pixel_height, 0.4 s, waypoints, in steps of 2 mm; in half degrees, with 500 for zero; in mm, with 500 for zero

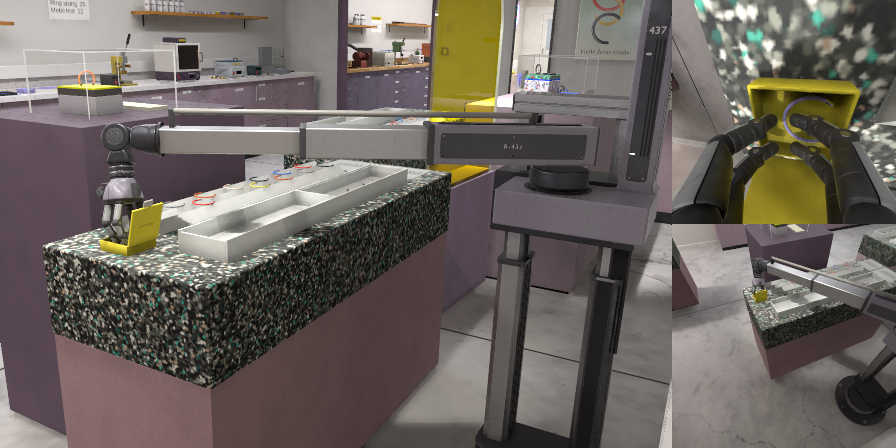R -499 485 1494, 10 95 -29, 49 21 85, 12, tips 18 -14 147, 18 14 146, -18 14 146, -18 -14 146. Camera 1362, 0 28 96, 100 -1 0

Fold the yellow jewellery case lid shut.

R124210475500500500501t500500500i500501499m500499500r500501500
